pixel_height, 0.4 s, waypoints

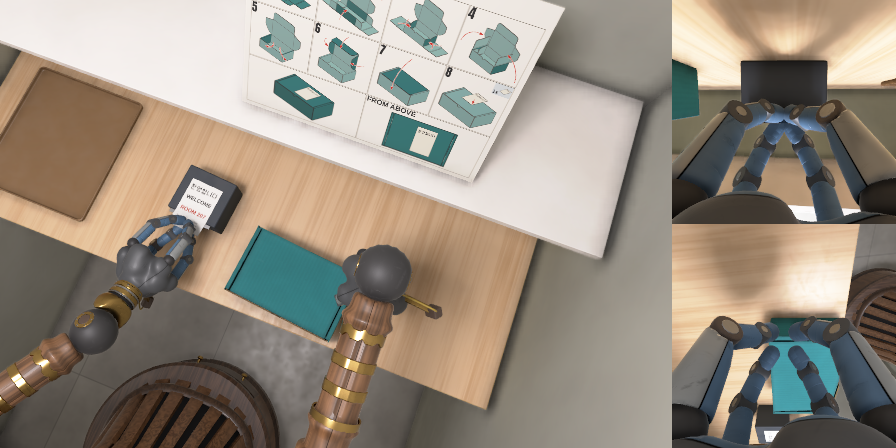R 63 982 89, 0 100 0, -95 0 -32, 23, tips 0 -22 178, 22 0 179, 0 21 178, -21 0 178. L -339 1052 235, 38 47 80, -78 63 1, 5, tips 0 11 177, 12 0 177, -2 -13 177, -13 -1 178. Base. Camera 1134, 0 97 22, 100 0 0

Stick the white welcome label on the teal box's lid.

R369290152500500500501t500500500i500500500m500500500r500500500 L176233094499500500495t500496498i492501495m501508495r510502494 B500500500
